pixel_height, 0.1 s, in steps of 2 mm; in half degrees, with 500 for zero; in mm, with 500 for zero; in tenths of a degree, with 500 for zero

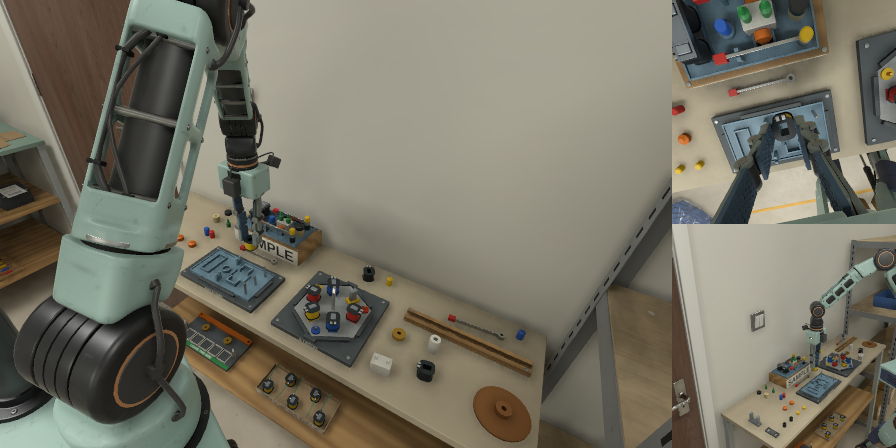R -178 507 683, 0 100 0, 88 0 -48, 29. Base. Camera 1467, 3 56 83, 100 -6 0

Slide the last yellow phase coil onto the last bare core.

R274241481499517499494 B500500500
